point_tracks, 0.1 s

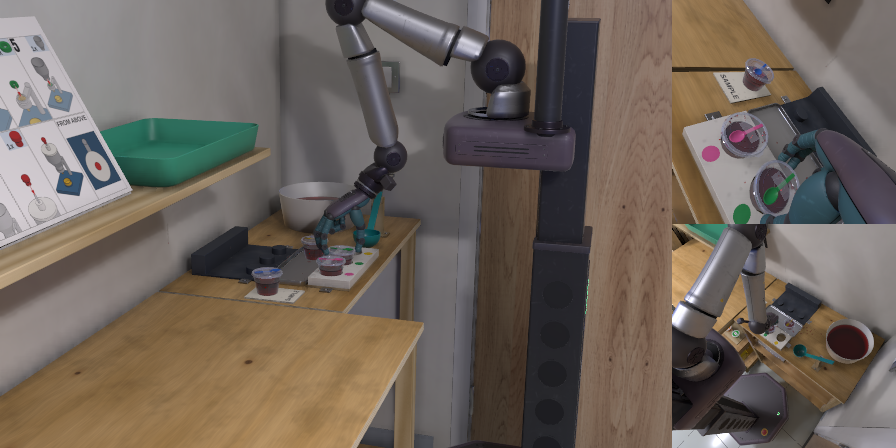R 13 54 2033, -1 96 27, -98 4 -17, 60, tips 15 9 125, 24 84 126, 6 84 125, -11 42 57, -22 41 52. Base. Camera 644, 0 -96 -26
0: (341.2, 195.8, 2.000)
1: (357.9, 245.8, 2.040)
2: (323.4, 247.5, 2.026)
3: (0.015, 0.009, 0.125)
4: (0.024, 0.084, 0.126)
5: (0.006, 0.084, 0.125)
6: (-0.011, 0.042, 0.057)
7: (-0.022, 0.041, 0.052)
base: (0.000, 0.000, 0.000)

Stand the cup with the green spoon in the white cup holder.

0: (341.1, 195.6, 2.000)
1: (354.8, 245.8, 2.038)
2: (326.5, 247.1, 2.027)
3: (0.015, 0.011, 0.125)
4: (0.024, 0.083, 0.126)
5: (0.006, 0.083, 0.125)
7: (-0.021, 0.040, 0.053)
